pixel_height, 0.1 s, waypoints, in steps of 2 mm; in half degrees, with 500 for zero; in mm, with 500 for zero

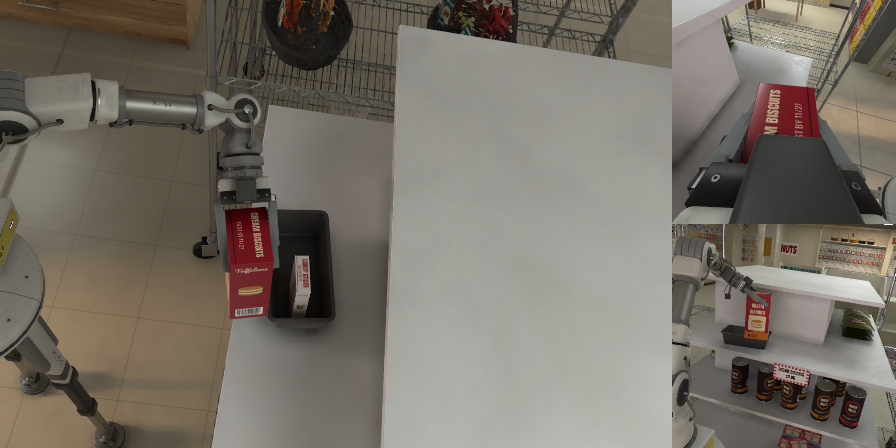R 2 1013 551, 15 50 -85, -98 0 -17, 69. Camera 2410, 12 84 53, 99 -14 0

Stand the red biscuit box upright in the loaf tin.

R262212698500489500489
